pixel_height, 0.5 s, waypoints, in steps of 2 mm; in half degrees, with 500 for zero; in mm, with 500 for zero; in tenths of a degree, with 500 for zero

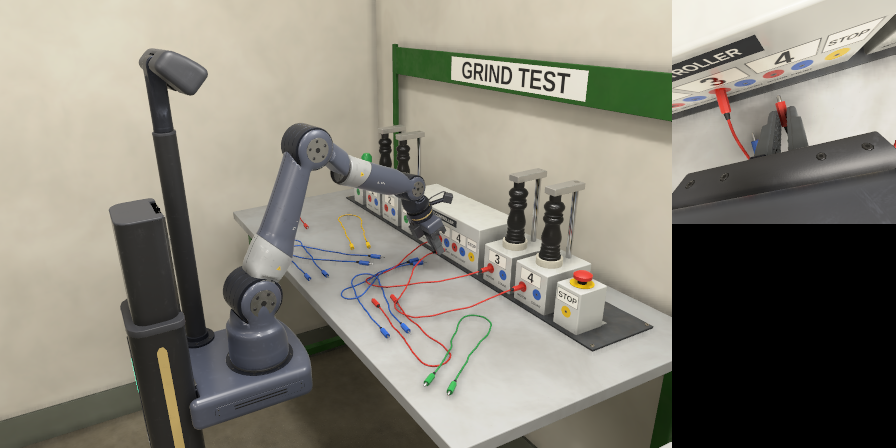R 256 671 1475, 39 90 19, 43 0 -90, 11. Base. Camera 1581, -2 37 93, 100 5 0

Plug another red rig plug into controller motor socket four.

R441246456500500500489 B500500500
